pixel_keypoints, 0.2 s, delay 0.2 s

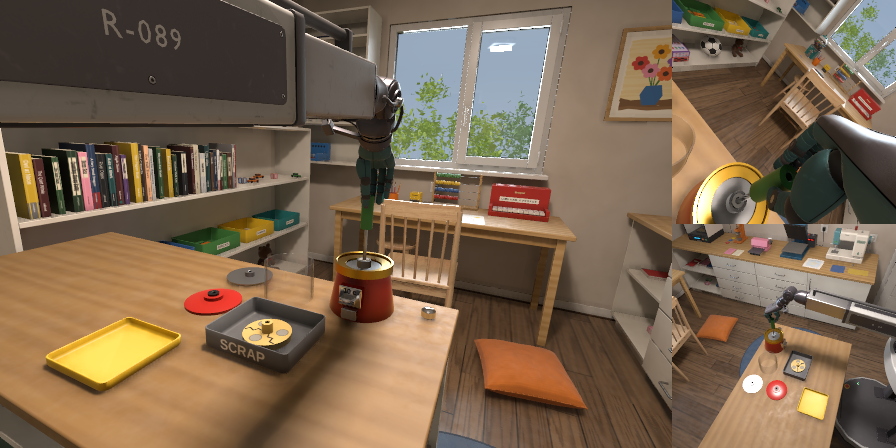R 66 -52 751, -3 97 24, 17 -23 96, 19, tips 14 29 121, 21 63 123, 4 65 123, -12 58 120, -28 61 108. Base. Camera 380, 4 -97 -24

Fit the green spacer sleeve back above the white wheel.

R530423520526505530528502509t504518494i499489498m500495498r500500500l500500500 B500500500
